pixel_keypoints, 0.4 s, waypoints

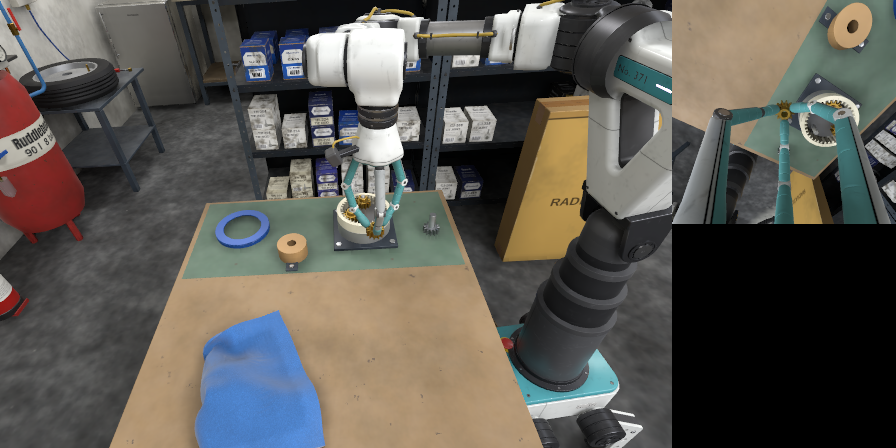R 74 0 707, 5 76 64, -4 -64 77, 20, tips 0 -15 199, 16 8 200, -14 9 200. Base. Camera 1374, -6 -76 -65

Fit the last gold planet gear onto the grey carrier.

R540371572540459574538447556t500512496i483491494m515490494 B500500500
